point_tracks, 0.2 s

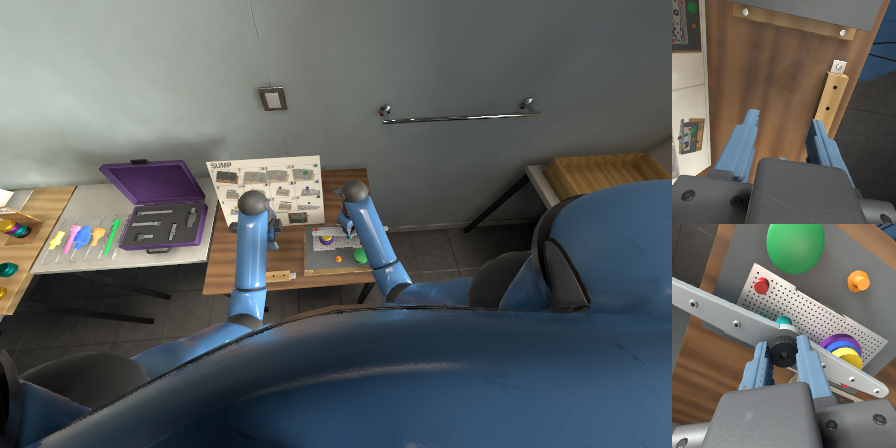R 52 16 847, 0 46 89, -71 62 -33, 26. L -218 52 802, 0 47 88, 8 88 -47, 49. Base. Camera 905, 0 -47 -88
0: (351.1, 210.8, 0.740)
1: (353.3, 223.5, 0.854)
2: (344.7, 231.3, 0.839)
10: (263.6, 221.8, 0.696)
11: (272.5, 247.0, 0.786)
12: (273.5, 229.1, 0.818)
base: (0.000, 0.000, 0.000)

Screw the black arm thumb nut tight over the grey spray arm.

0: (351.3, 210.8, 0.741)
1: (351.3, 225.8, 0.850)
2: (347.2, 228.9, 0.844)
10: (263.7, 221.7, 0.696)
11: (272.6, 246.9, 0.786)
12: (273.6, 229.1, 0.818)
